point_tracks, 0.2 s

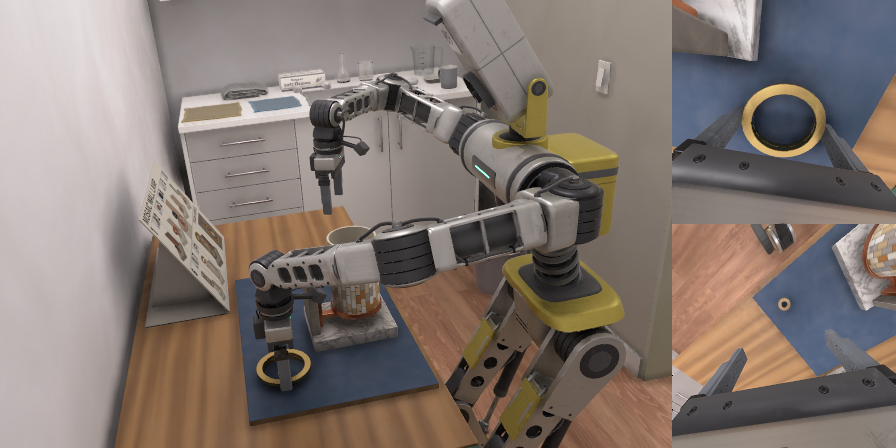R -7 -59 1442, 8 91 41, -21 42 -88, 110. L -101 273 1164, 8 91 41, 15 39 -91, 105. Base. Camera 1551, -8 -91 -42
0: (328.2, 150.5, 1.393)
1: (337.9, 188.5, 1.499)
2: (326.2, 209.2, 1.385)
10: (275.3, 311.6, 1.115)
11: (285.3, 384.9, 1.107)
12: (280.4, 345.6, 1.220)
base: (0.000, 0.000, 0.000)

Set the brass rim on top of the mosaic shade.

0: (328.2, 150.4, 1.393)
1: (337.9, 188.4, 1.499)
2: (326.1, 209.2, 1.385)
10: (275.0, 309.3, 1.113)
11: (284.9, 382.2, 1.106)
12: (280.2, 343.9, 1.217)
